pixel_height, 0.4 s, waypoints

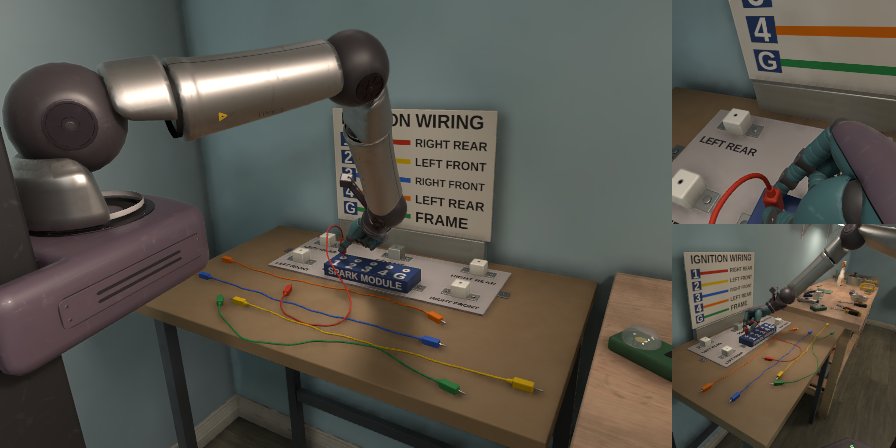R 1 435 1090, -61 73 31, 46 1 89, 2, tips 16 33 124, 16 57 126, 6 45 62, -10 43 56, -22 42 50. Base. Camera 503, -2 33 94, 100 5 0

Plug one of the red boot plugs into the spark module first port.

R345244068500500500498t502514495i503485494m500500501r500500500l501499501
